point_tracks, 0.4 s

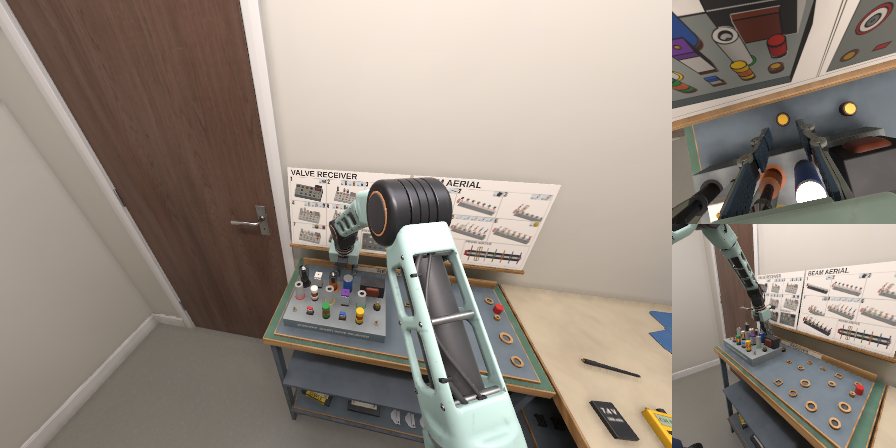R 39 188 873, 6 64 77, 98 10 -16, 44. Base. Camera 714, 0 -84 -55
0: (344.0, 255.3, 0.781)
1: (336.8, 270.5, 0.878)
2: (353.2, 272.6, 0.868)
base: (0.000, 0.000, 0.000)

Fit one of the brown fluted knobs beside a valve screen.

0: (344.3, 256.3, 0.791)
1: (337.2, 271.1, 0.889)
2: (353.3, 273.3, 0.878)
